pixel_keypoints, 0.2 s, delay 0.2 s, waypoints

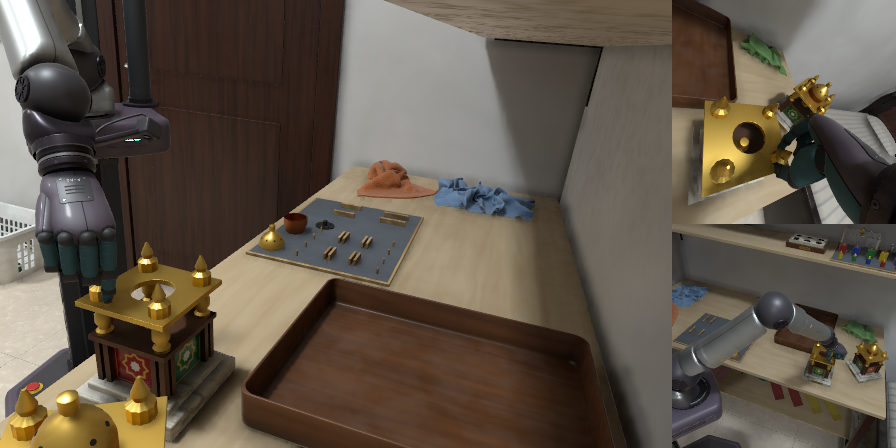R -283 75 577, -8 93 37, 53 35 -77, 9, tips 11 30 124, 19 63 126, 7 44 70, -10 40 64, -22 40 56. Camera 472, 8 -93 -37

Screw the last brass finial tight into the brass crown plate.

R253448500263581503267600496t505495500i496504500m500500500r500500500l500500500
